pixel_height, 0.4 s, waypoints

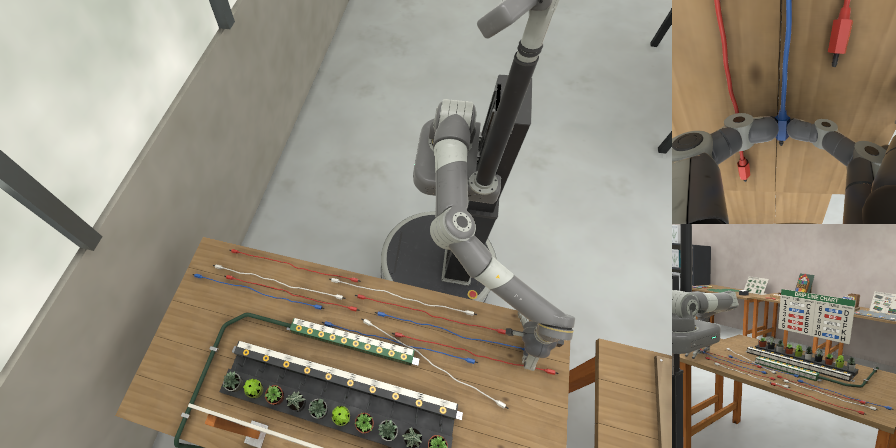R 502 1531 365, -1 100 0, 29 0 96, 8, tips 0 -18 157, 30 118 163, 0 13 159, -30 120 161. Base. Camera 1547, -8 86 50, 100 9 0

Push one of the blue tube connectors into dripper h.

R517338091497498507492t500504499i500497503m500494498r500499501 B500500500
